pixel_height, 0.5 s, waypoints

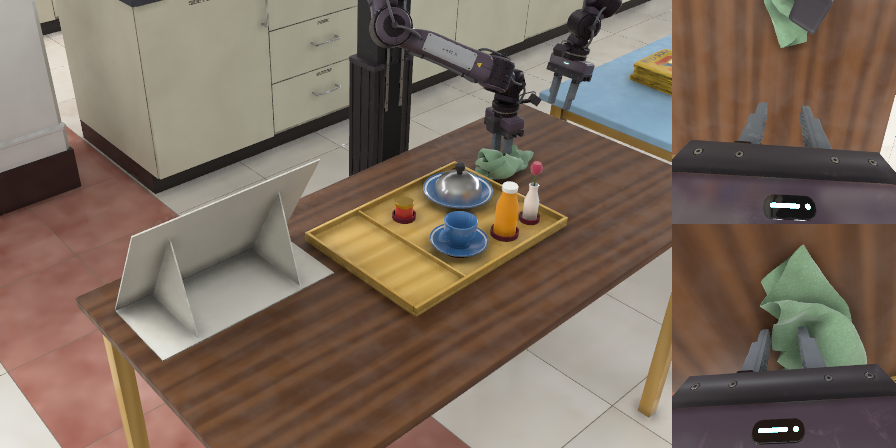R 430 1047 1883, 1 100 -3, 43 -3 -90, 33. L 589 935 1969, -19 97 -16, -63 0 78, 39. Base. Camera 1062, 0 56 83, 100 1 0

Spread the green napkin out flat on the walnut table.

R500156010500500500481 L559101126 B500500500
